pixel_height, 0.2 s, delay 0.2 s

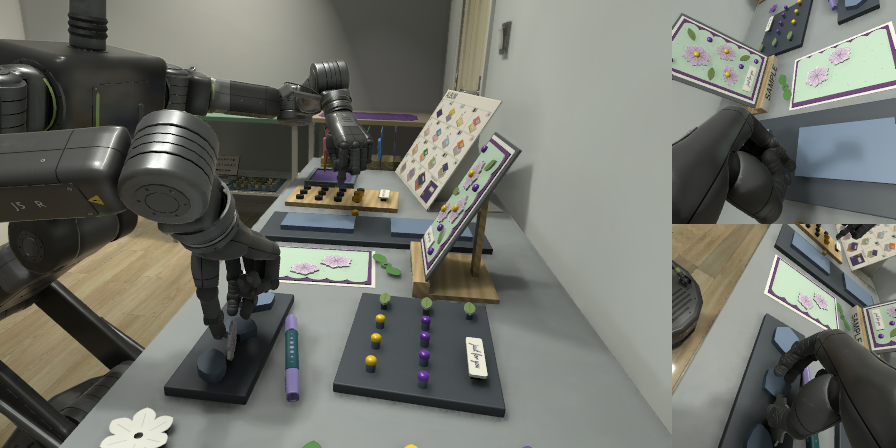R -115 282 491, 0 100 0, 29 0 96, 32, tips 15 23 125, 23 70 126, 6 70 126, -10 40 66, -21 39 60. L 18 232 944, 0 100 0, -42 0 91, 0, tips 21 -44 80, 17 -48 124, 7 -44 74, -10 -40 66, -22 -39 60. Base. Camera 325, 1 32 95, 100 -3 0

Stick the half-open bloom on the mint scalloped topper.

R233316043499535500501t500500500i500500500m500500500r500500500l500500499 L341181093500500500500t500500500i500501500m500500500r500501501l500500500 B500500500
